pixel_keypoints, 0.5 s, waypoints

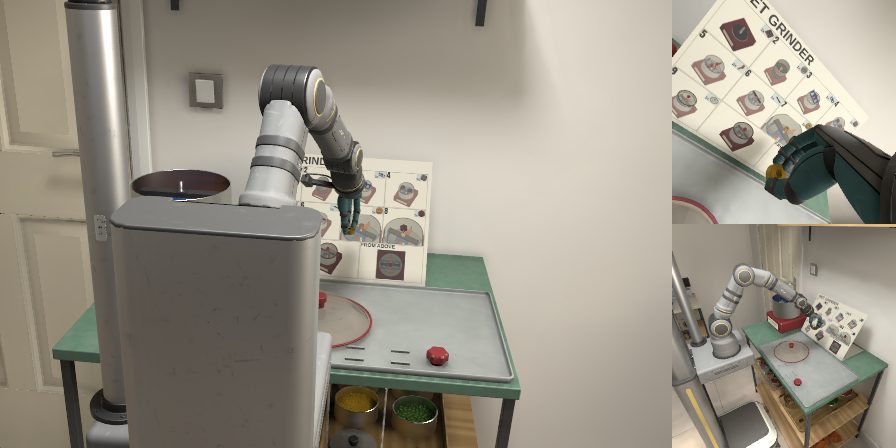R 26 6 1459, -5 93 36, 32 -33 89, 17, tips 13 24 104, 19 52 105, 5 54 106. Base. Camera 1506, 4 -93 -37

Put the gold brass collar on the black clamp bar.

R425363508422445513426440504t499514496i499494498m500491497 B500500500
